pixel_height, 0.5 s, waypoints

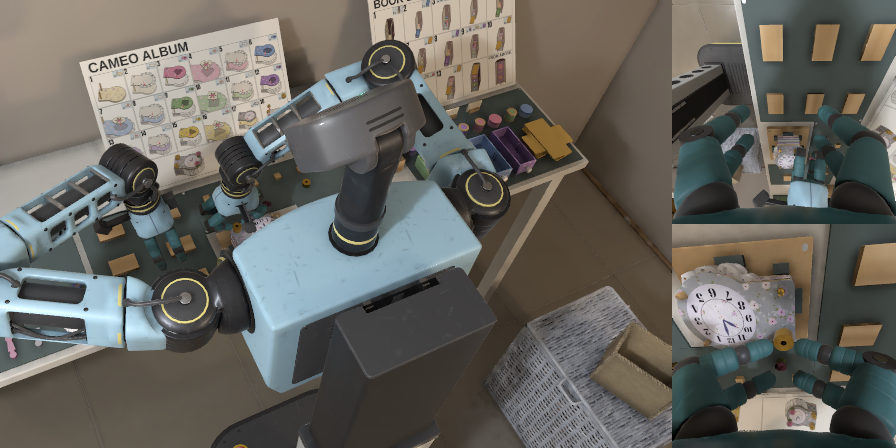R -72 1149 835, -5 99 13, -91 0 -41, 17, tips 19 -17 109, 19 17 109, -19 16 109, -19 -16 108. L -187 1065 715, 16 98 8, -45 0 89, 70, tips 19 43 131, 19 -43 131, -19 -43 131, -19 43 131. Base. Camera 1204, 10 80 59, 99 -12 0

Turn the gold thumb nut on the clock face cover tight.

R233219056500509501491t500504500i500496500m500497501r500502501 L163241140500500500499t500500500i500500500m500500500r500500500 B500500500
